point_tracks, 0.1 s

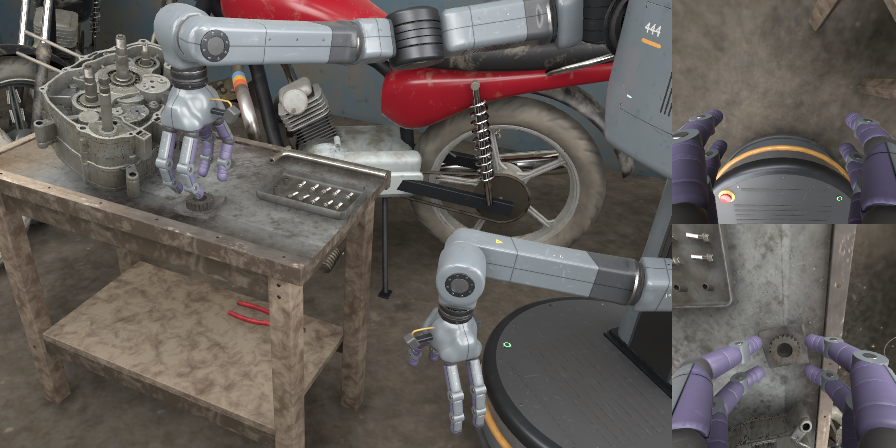R -247 -82 1147, -2 86 52, -44 46 -77, 53, tips 22 -36 176, 22 36 176, -22 36 176, -22 -37 176. L 203 308 1187, -2 86 52, -33 -49 80, 151, tips 22 88 176, 22 -88 176, -22 -88 176, -22 88 176. Camera 1248, 2 -86 -52
0: (192.6, 115.5, 1.085)
1: (211.0, 169.9, 1.176)
2: (186.6, 186.2, 1.119)
3: (0.022, -0.036, 0.176)
4: (0.022, 0.036, 0.176)
5: (-0.022, 0.036, 0.176)
6: (-0.022, -0.037, 0.176)
10: (450.4, 338.2, 1.125)
11: (423.1, 356.7, 1.256)
12: (466.0, 420.8, 1.118)
13: (0.022, 0.088, 0.176)
14: (0.022, -0.088, 0.176)
15: (-0.022, -0.088, 0.176)
16: (-0.022, 0.088, 0.176)

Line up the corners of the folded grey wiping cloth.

0: (205.5, 98.9, 1.076)
1: (224.3, 154.3, 1.169)
2: (198.1, 171.5, 1.107)
3: (0.022, -0.040, 0.176)
4: (0.022, 0.040, 0.176)
5: (-0.022, 0.040, 0.176)
6: (-0.022, -0.040, 0.176)
10: (450.5, 338.1, 1.125)
11: (423.1, 356.6, 1.256)
12: (466.0, 420.7, 1.118)
